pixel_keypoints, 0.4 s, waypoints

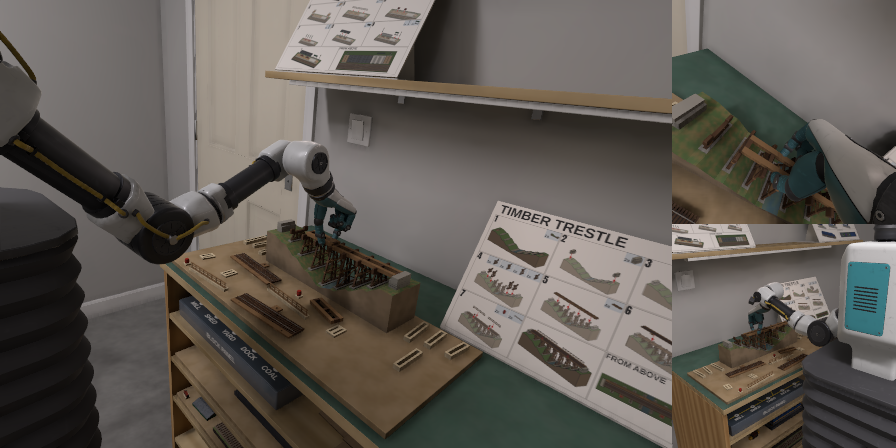R -17 33 940, -12 93 35, 71 -16 69, 14, tips 15 27 124, 15 66 125, 7 45 62, -10 42 56, -22 42 51. Base. Camera 462, 9 -94 -32

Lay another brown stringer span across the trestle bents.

R498451502489524507495521496t501517495i502485495m500499501r500500500l500500500 B500500500
